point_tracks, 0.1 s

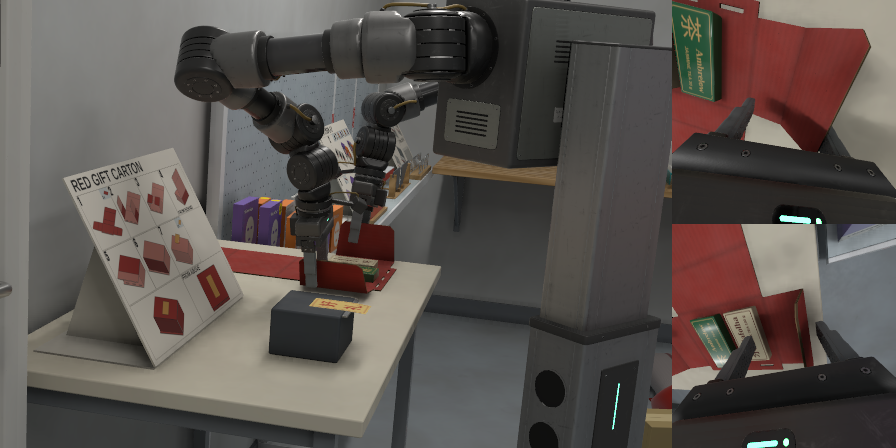R 47 30 2188, -19 98 1, 19 3 98, 85. L -36 91 1912, 3 93 36, -22 36 -91, 78. Base. Camera 506, 7 -98 -20
0: (366.7, 182.8, 2.187)
1: (352.3, 236.3, 2.136)
2: (360.6, 237.0, 2.239)
10: (313.4, 211.8, 1.869)
11: (309.7, 281.0, 1.867)
12: (322.1, 260.5, 1.956)
base: (0.000, 0.000, 0.000)

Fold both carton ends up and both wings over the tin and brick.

0: (368.3, 182.9, 2.209)
1: (354.5, 236.1, 2.161)
2: (362.3, 236.3, 2.260)
10: (313.1, 210.1, 1.865)
11: (309.4, 279.2, 1.864)
12: (321.8, 259.4, 1.950)
